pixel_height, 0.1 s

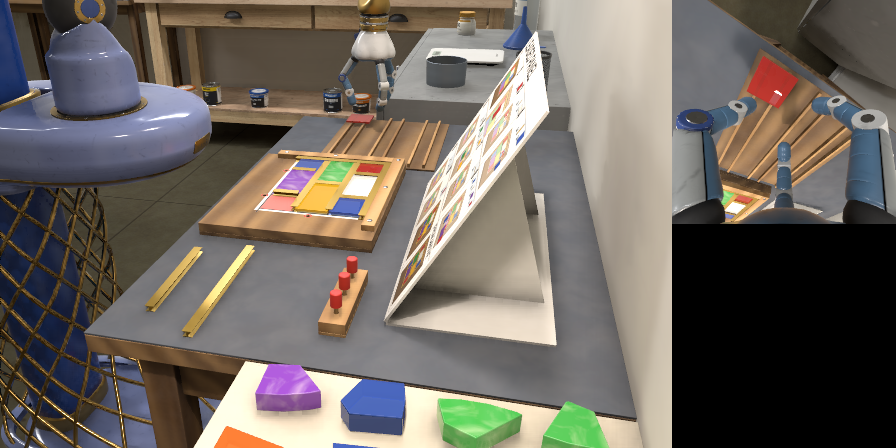R 71 378 1351, -1 100 -1, 98 1 -22, 70, tips 0 -43 145, 37 22 145, -37 22 145. Base. Camera 435, -1 45 89, 100 2 0

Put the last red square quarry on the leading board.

R373101052501503499499t500500500i500500500m500500500 B500500500
